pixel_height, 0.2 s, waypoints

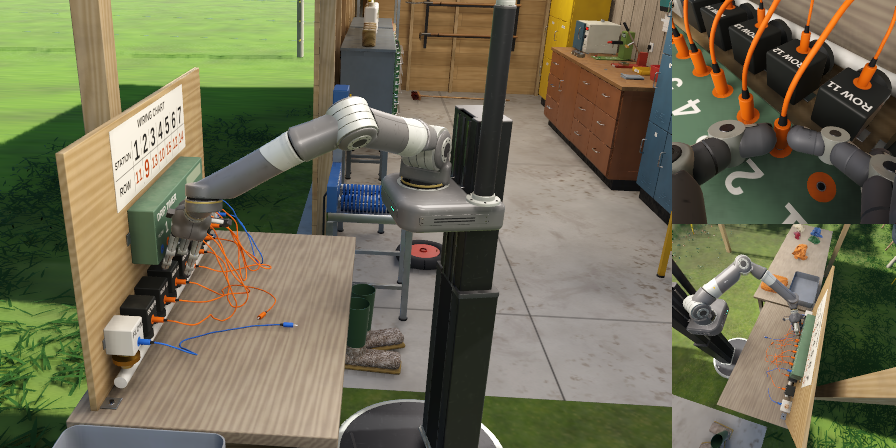R -405 735 1694, -37 65 67, -4 71 -71, 8, tips 0 -18 158, 30 103 173, 0 13 161, -30 94 177. Base. Camera 1005, 1 38 93, 100 -3 0

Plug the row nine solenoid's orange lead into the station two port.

R181234271500500500508t500497500i500501499m500505500r500502499 B500500500
